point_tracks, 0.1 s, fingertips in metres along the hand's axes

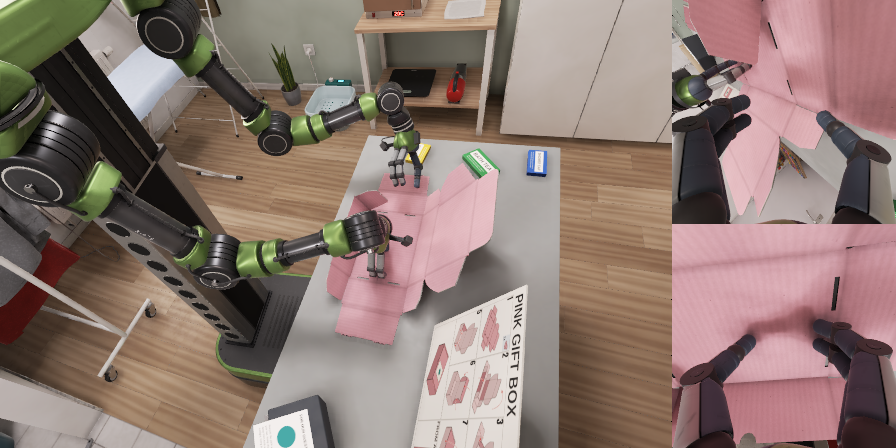R 123 94 1017, 19 60 77, -29 79 -54, 63, tips 0 -41 145, 12 39 147, -12 40 147. L 206 -121 1099, 4 100 -2, 68 -1 73, 73, tips 0 46 146, 12 -44 146, -12 -44 146. Base. Camera 1769, -19 -60 -78
0: (376.6, 232.0, 0.924)
1: (385.0, 245.8, 1.040)
2: (377.9, 272.2, 0.994)
3 thumb: (0.000, -0.041, 0.145)
4 index: (0.012, 0.039, 0.147)
5 middle: (-0.012, 0.040, 0.147)
10: (405.3, 138.7, 1.101)
11: (415.8, 181.7, 1.132)
12: (398.0, 179.4, 1.065)
13 thumb: (0.000, 0.046, 0.146)
14 index: (0.012, -0.044, 0.146)
15 middle: (-0.012, -0.044, 0.146)
base: (0.000, 0.000, 0.000)

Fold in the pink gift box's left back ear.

0: (377.0, 235.7, 0.935)
1: (385.2, 248.2, 1.051)
2: (377.9, 275.4, 1.005)
3 thumb: (0.000, -0.044, 0.146)
5 middle: (-0.012, 0.036, 0.148)
10: (407.8, 139.4, 1.101)
11: (418.6, 182.2, 1.132)
12: (400.4, 180.3, 1.066)
13 thumb: (0.000, 0.045, 0.146)
14 index: (0.012, -0.044, 0.147)
15 middle: (-0.012, -0.044, 0.147)
